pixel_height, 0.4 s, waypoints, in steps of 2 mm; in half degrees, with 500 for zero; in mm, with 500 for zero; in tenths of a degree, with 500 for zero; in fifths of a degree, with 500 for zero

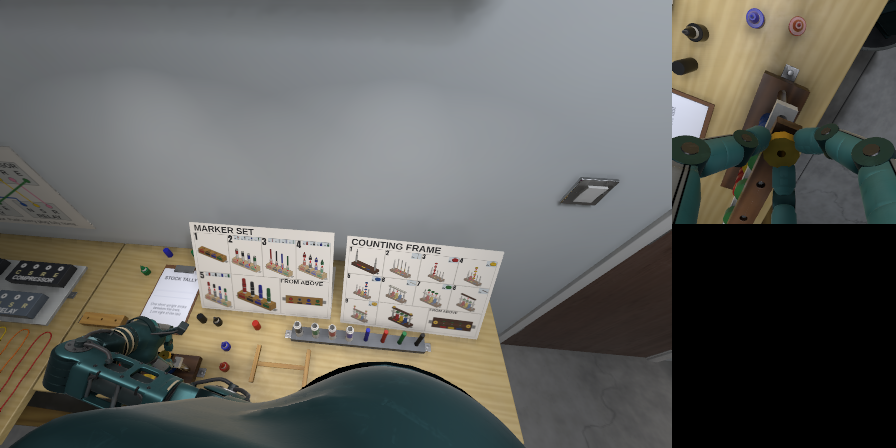R -415 753 183, 0 100 0, -20 0 -98, 20, tips 0 -20 152, 15 9 151, -15 9 151. Base. Head 25 52. Camera 1706, 0 79 62, 100 0 0

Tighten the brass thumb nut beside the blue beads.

R162355477500604500486t500514493i486491492m515490491 E499500
